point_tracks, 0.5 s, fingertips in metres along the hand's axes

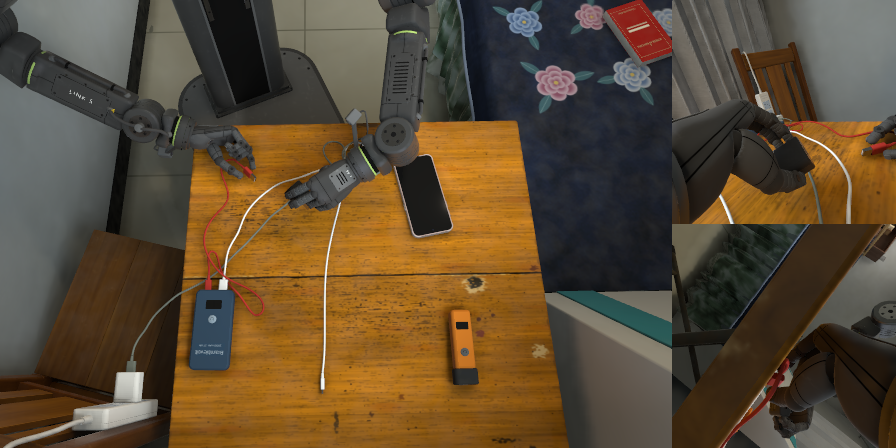R -177 -108 979, 62 78 1, 73 -58 37, 10, tips 12 23 105, 13 55 105, 5 36 62, -8 34 56, -18 33 50. L -69 -55 913, -66 26 70, 52 -51 69, 31, tips 12 -13 105, 20 -57 106, 5 -56 105, -9 -36 47, -18 -35 43. Base. Camera 1551, 0 -34 -94
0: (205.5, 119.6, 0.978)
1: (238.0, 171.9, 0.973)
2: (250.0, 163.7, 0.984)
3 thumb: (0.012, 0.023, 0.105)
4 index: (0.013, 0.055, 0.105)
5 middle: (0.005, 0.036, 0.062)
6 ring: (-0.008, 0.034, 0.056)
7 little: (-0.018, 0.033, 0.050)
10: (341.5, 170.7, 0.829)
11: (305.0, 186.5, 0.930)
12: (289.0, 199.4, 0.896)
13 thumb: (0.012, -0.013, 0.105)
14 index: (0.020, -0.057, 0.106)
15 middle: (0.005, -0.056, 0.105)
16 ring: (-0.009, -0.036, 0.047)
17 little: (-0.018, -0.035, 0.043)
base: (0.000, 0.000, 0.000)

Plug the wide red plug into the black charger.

0: (204.2, 119.9, 0.979)
1: (237.8, 171.5, 0.976)
2: (248.3, 164.0, 0.985)
3 thumb: (0.012, 0.027, 0.105)
4 index: (0.013, 0.053, 0.105)
5 middle: (0.005, 0.036, 0.063)
7 little: (-0.018, 0.033, 0.051)
10: (341.5, 170.7, 0.829)
11: (302.7, 188.3, 0.925)
12: (291.4, 197.4, 0.901)
13 thumb: (0.013, -0.038, 0.099)
14 index: (0.019, -0.046, 0.102)
15 middle: (0.005, -0.043, 0.100)
17 little: (-0.017, -0.034, 0.043)
